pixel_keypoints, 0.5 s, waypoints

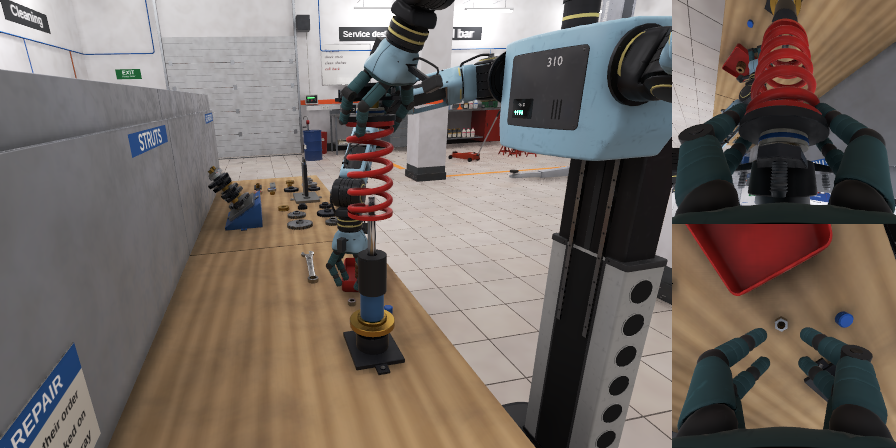R 38 139 948, 3 96 29, 87 12 -49, 34, tips 18 -25 131, 19 25 131, -19 25 131, -19 -24 131. L 59 -178 662, -31 70 65, -75 24 -62, 66, tips 20 38 130, 19 -44 131, -19 -43 131, -19 43 131. Base. Camera 1264, -3 -95 -31

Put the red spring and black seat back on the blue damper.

R513528510504590513525598510t500500500i500502500m500501501r500499500 L563302526520397531548390516t499463489i500561473m500559474r500440474 B500500500
